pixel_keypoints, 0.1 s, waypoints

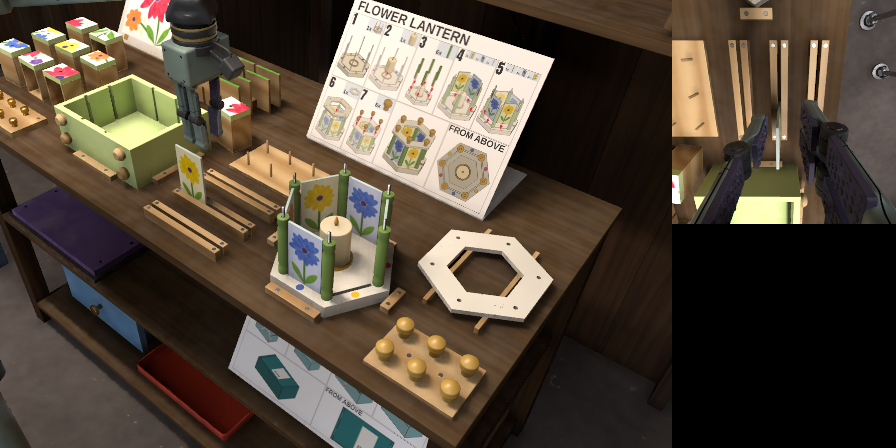R -203 -149 960, -3 77 64, -62 48 -62, 28. Camera 701, 4 -77 -64

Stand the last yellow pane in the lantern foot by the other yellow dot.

R341249548361343545338360546
